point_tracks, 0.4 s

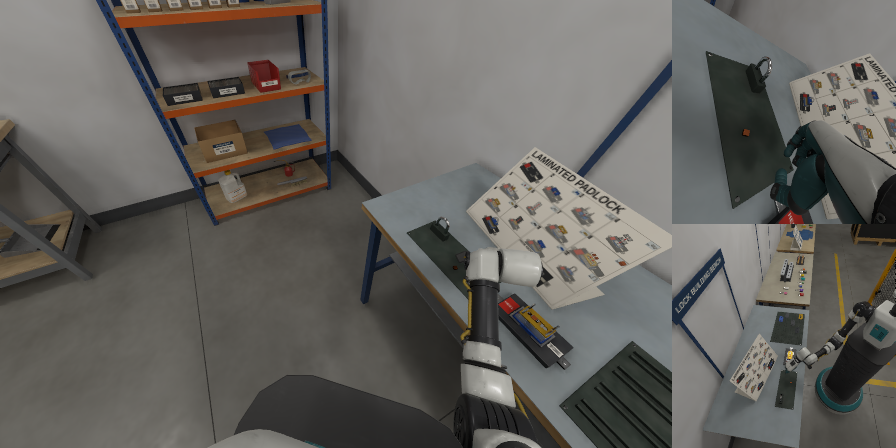R 435 150 732, 14 69 71, 37 -70 61, 10, tips 18 30 107, 17 64 108, 7 44 74, -10 40 66, -22 39 59. Base. Camera 691, 0 -69 -73
0: (496.1, 248.8, 0.646)
1: (483.1, 278.2, 0.723)
2: (483.2, 269.9, 0.741)
3: (0.018, 0.030, 0.107)
4: (0.017, 0.064, 0.108)
5: (0.007, 0.044, 0.074)
6: (-0.010, 0.040, 0.066)
7: (-0.022, 0.039, 0.059)
base: (0.000, 0.000, 0.000)

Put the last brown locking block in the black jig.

0: (468.7, 241.2, 0.702)
1: (463.1, 269.0, 0.777)
2: (460.7, 261.1, 0.797)
3: (0.018, 0.029, 0.106)
4: (0.017, 0.063, 0.108)
5: (0.006, 0.044, 0.075)
7: (-0.021, 0.039, 0.059)
